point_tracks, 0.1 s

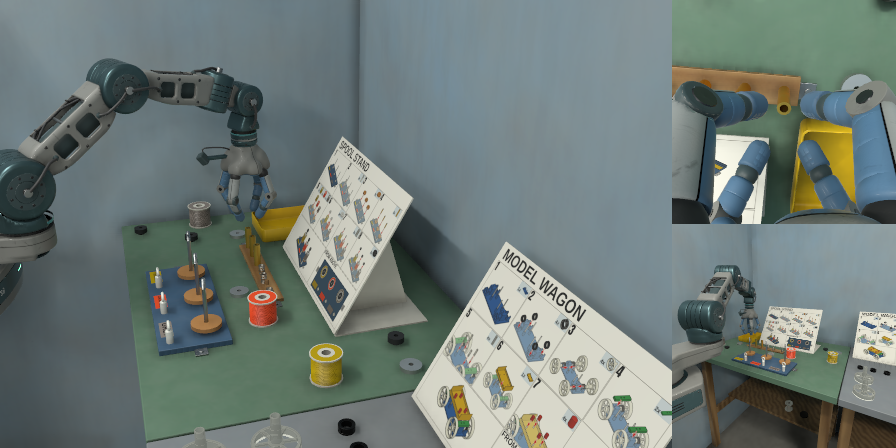R -207 -34 1730, 0 92 39, 39 -35 85, 44, tips 0 -31 158, 32 0 158, 0 31 158, -31 0 157. Base. Camera 1544, 0 -92 -39
0: (244.0, 159.0, 1.683)
1: (239.4, 212.9, 1.703)
2: (252.8, 203.7, 1.757)
3: (0.000, -0.031, 0.158)
4: (0.032, 0.000, 0.158)
5: (0.000, 0.031, 0.158)
6: (-0.031, 0.000, 0.157)
base: (0.000, 0.000, 0.000)

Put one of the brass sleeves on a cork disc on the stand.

0: (243.7, 159.0, 1.683)
1: (239.4, 213.0, 1.702)
2: (252.8, 203.5, 1.757)
3: (0.000, -0.031, 0.157)
